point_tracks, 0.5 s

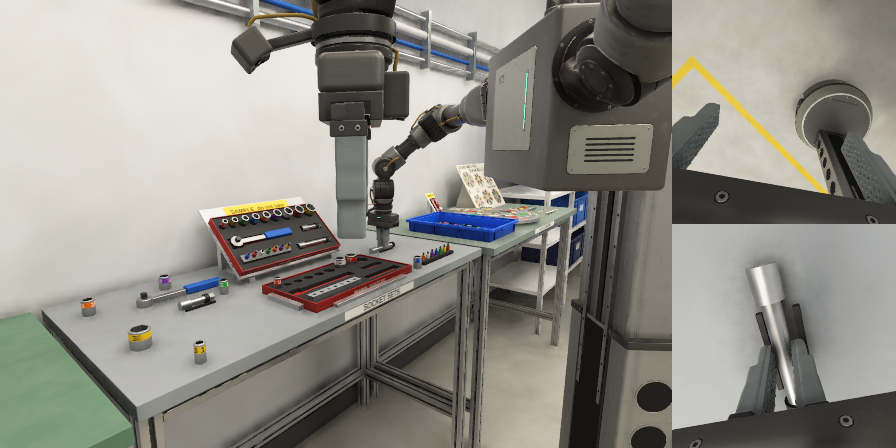R 174 78 1496, 2 98 18, -74 -11 67, 15. L 17 -12 356, 2 98 18, 9 -18 98, 110. Base. Camera 1255, -2 -98 -18
0: (382.1, 212.2, 1.473)
1: (385.8, 244.8, 1.484)
2: (378.1, 243.4, 1.507)
10: (352.6, 65.7, 0.334)
11: (356.8, 199.5, 0.419)
12: (350.3, 222.4, 0.292)
base: (0.000, 0.000, 0.000)

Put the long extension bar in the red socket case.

0: (382.1, 195.9, 1.429)
1: (385.0, 229.5, 1.442)
2: (378.9, 228.6, 1.460)
10: (352.5, 65.7, 0.334)
11: (356.7, 199.5, 0.420)
12: (350.2, 222.3, 0.292)
